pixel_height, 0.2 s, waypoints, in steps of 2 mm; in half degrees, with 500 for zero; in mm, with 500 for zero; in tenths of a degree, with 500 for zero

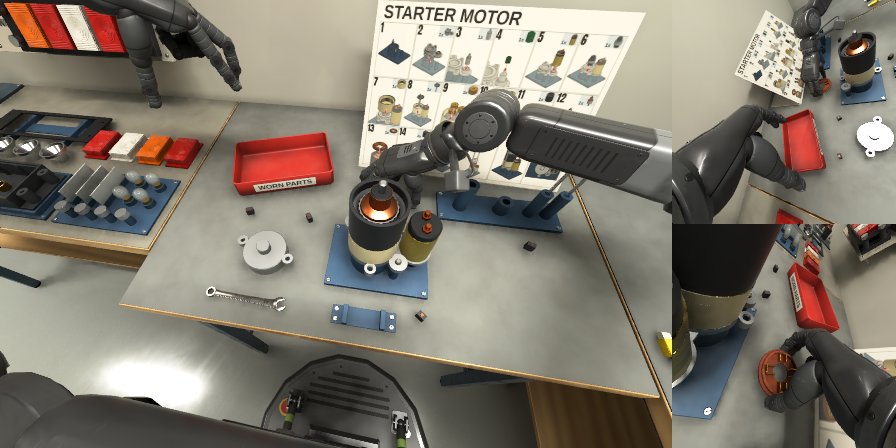R 100 430 341, 1 100 0, -94 1 35, 77, tips 15 0 124, 24 91 125, 6 92 125, -10 40 66, -21 40 59. L -202 203 360, 0 100 0, -91 0 -41, 95, tips 15 8 124, 24 -101 126, 7 -102 125, -10 -40 66, -22 -39 60. Base. Camera 1267, -2 84 54, 100 2 0

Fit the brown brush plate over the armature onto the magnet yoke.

R396169458500501501481t501512500i499495500m500494500r500500497l500500497 L193086532500500500501t500500500i500499500m500500500l500500500 B499500500
